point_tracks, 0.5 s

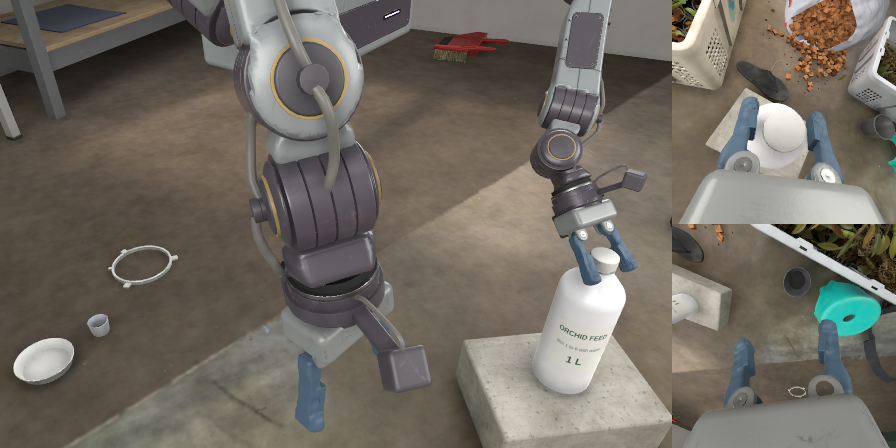R 11 125 430, 11 81 57, -71 47 -53, 72. L 379 62 739, 32 92 -22, -91 24 -35, 54. Base. Camera 810, 1 -82 -58
0: (330.5, 263.8, 0.362)
1: (385.5, 344.0, 0.455)
2: (306.3, 415.1, 0.406)
10: (571.2, 189.1, 0.765)
11: (587.9, 274.5, 0.726)
12: (626.3, 260.4, 0.752)
base: (0.000, 0.000, 0.000)

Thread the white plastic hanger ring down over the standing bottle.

0: (330.7, 263.6, 0.362)
1: (385.6, 343.9, 0.454)
2: (306.4, 415.0, 0.406)
10: (561.8, 156.9, 0.761)
11: (573.0, 242.7, 0.719)
12: (621.7, 226.4, 0.751)
